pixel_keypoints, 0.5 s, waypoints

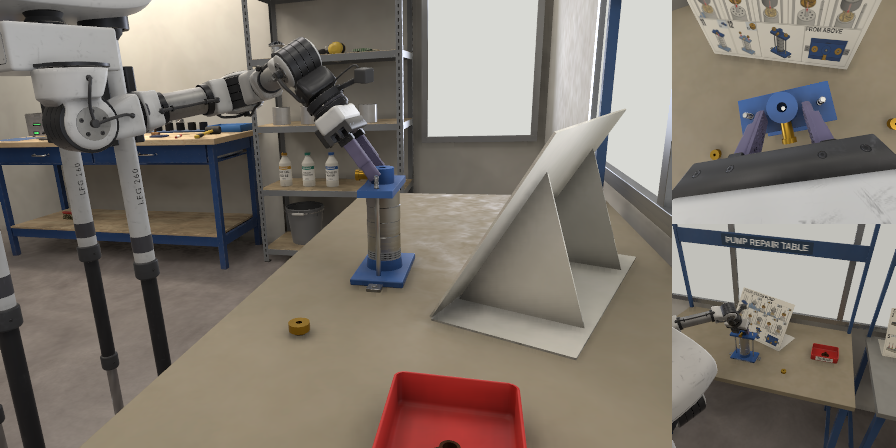R 67 -93 848, 59 80 5, -28 26 -92, 50. Base. Camera 322, -5 -96 -26

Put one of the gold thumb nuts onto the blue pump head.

R486285520516372550524376558 B500500500
